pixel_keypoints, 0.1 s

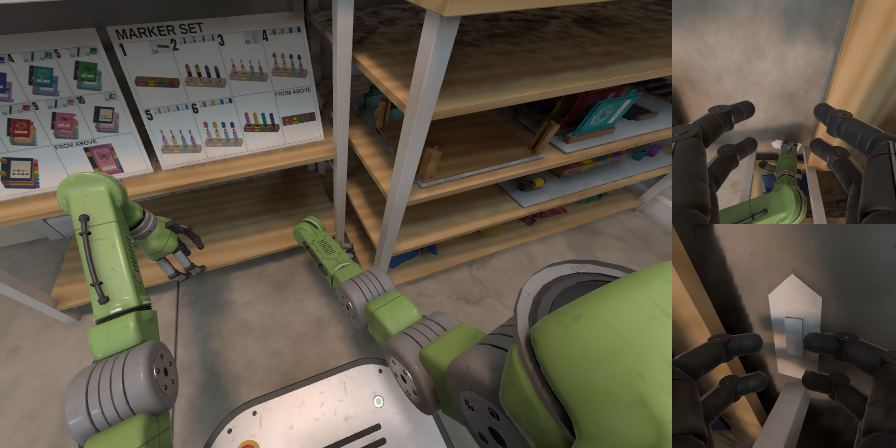R 20 135 973, 39 44 81, -91 31 27, 30, tips 19 -23 131, 18 23 131, -18 23 131, -18 -23 131. L -348 87 651, 21 53 82, -37 -73 57, 50, tips 18 33 147, 18 -33 146, -18 -33 146, -18 33 147. Base. Head -19 50. Camera 876, 0 -64 -77

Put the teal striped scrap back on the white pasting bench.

R492536506513551504497557507t500500500i500500500m500500500r500500500 L320515500357533503358571497t500500500i500500500m500500500r500500500 B500500500 E500500
